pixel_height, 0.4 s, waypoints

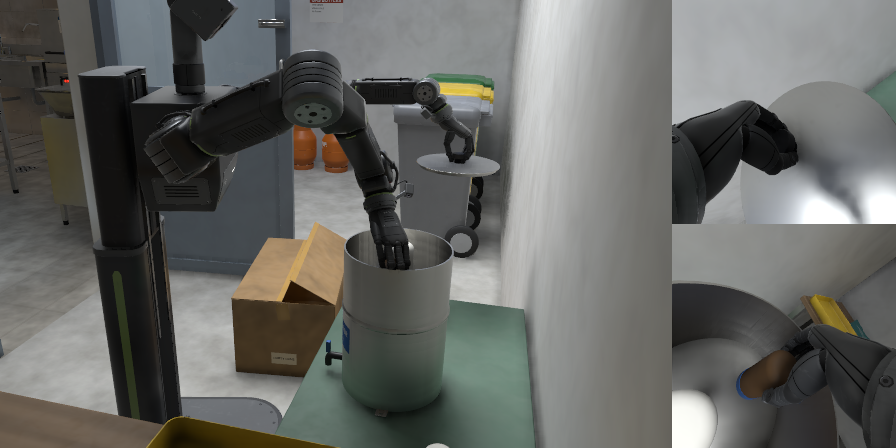R 119 477 1014, 0 100 0, 30 0 -96, 55, tips 13 5 105, 18 73 105, 4 73 105, -10 73 103, -23 75 92. L 339 385 1533, 0 100 0, -97 0 25, 17, tips 12 -24 104, 18 -55 105, 3 -53 105, -10 -49 102, -23 -51 92. Base. Camera 772, 0 35 94, 100 -1 0

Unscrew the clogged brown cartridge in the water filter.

R393269294500495500490t500504500i500497500m500495500r500495500l500495500 L457157388500500500485t501482494i500513496m501504498r500500500 B500500500
